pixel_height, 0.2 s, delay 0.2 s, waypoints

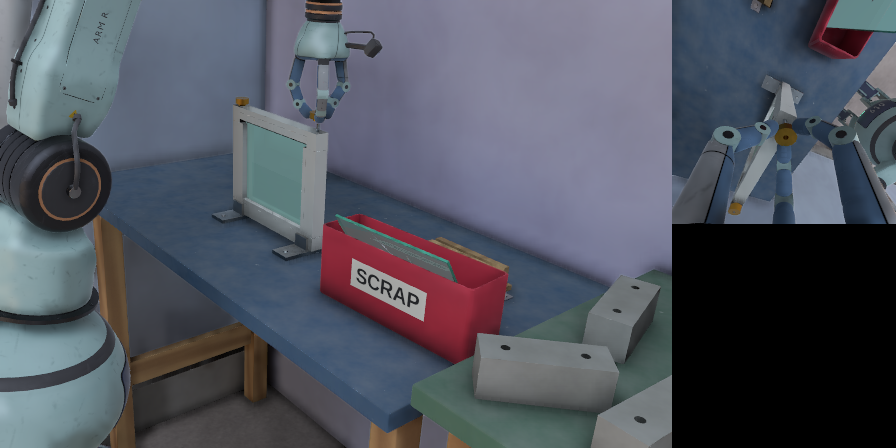R -15 254 1167, 0 100 1, -81 0 -59, 21, tips 0 -16 146, 16 10 146, -17 10 146. Base. Camera 512, 2 36 93, 100 -5 0

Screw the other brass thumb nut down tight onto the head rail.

R319115251500500500486t500509496i487494494m512493494 B500500500
